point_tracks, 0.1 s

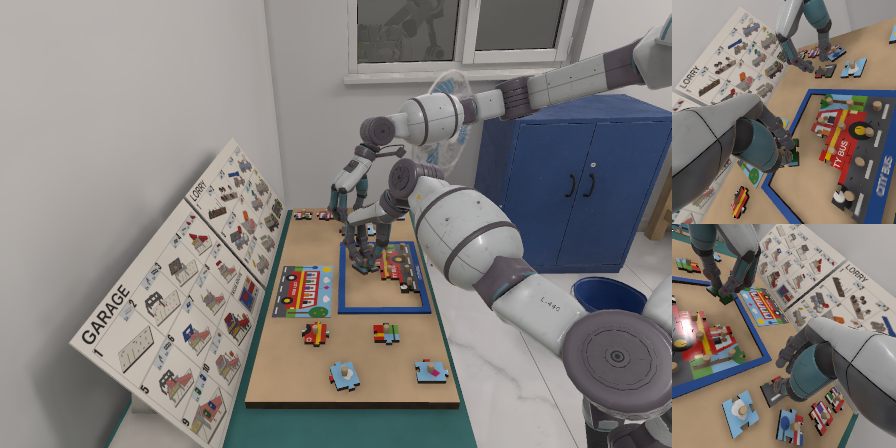R 41 -24 1177, 2 88 47, -80 29 -53, 18, tips 21 39 153, 34 77 155, 9 77 154. L 73 82 971, -3 92 39, 79 27 -56, 0, tips 22 -47 153, 34 -65 155, 9 -69 154. Base. Camera 1451, -3 -87 -50
0: (348.9, 175.8, 1.121)
1: (354.1, 212.9, 1.187)
2: (343.9, 216.7, 1.167)
3: (0.021, 0.039, 0.153)
4: (0.034, 0.077, 0.155)
5: (0.009, 0.077, 0.154)
10: (368.8, 210.6, 0.924)
11: (369.0, 258.8, 0.966)
12: (362.1, 256.2, 0.977)
13: (0.022, -0.047, 0.153)
14: (0.034, -0.065, 0.155)
15: (0.009, -0.069, 0.154)
base: (0.000, 0.000, 0.000)

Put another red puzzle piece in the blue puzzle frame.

0: (337.8, 169.0, 1.169)
1: (343.3, 205.4, 1.233)
2: (331.7, 207.5, 1.220)
3: (0.021, 0.038, 0.154)
5: (0.009, 0.078, 0.155)
10: (365.4, 197.7, 0.982)
11: (362.7, 243.9, 1.023)
12: (357.6, 240.8, 1.037)
13: (0.023, -0.052, 0.152)
14: (0.033, -0.064, 0.154)
15: (0.009, -0.066, 0.153)
